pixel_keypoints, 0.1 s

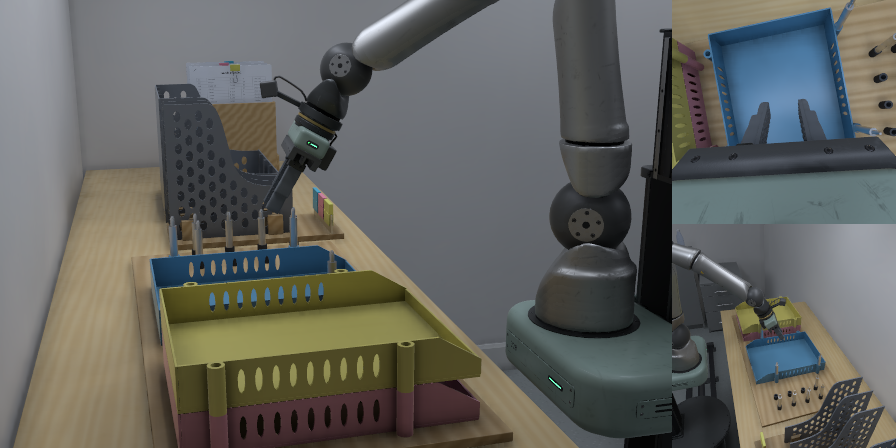R -93 -35 1307, -49 86 15, -15 -25 96, 34. Camera 468, -1 -97 -25

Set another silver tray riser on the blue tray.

R459360531422466532421455531
